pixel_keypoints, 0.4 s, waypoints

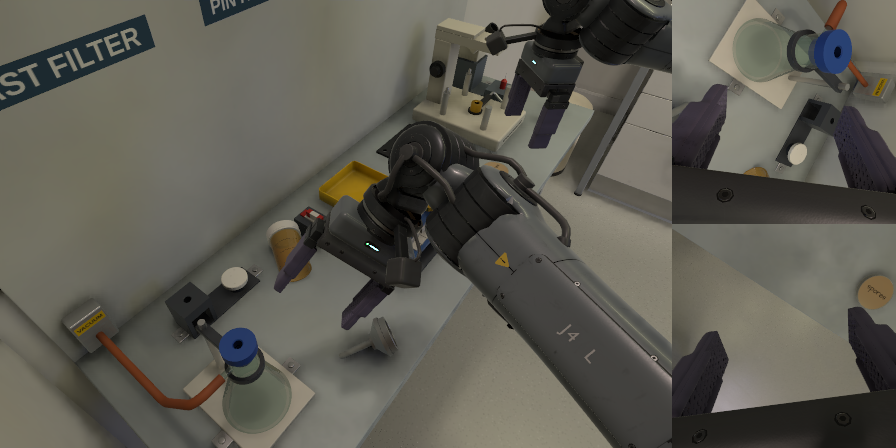R 323 -170 725, -2 72 69, -9 -69 72, 94. L -22 87 510, -57 71 43, -82 -52 -24, 84. Base. Camera 1456, -1 -69 -72

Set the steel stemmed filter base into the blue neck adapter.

R714245500 L556502525469605501534607572 B500500500
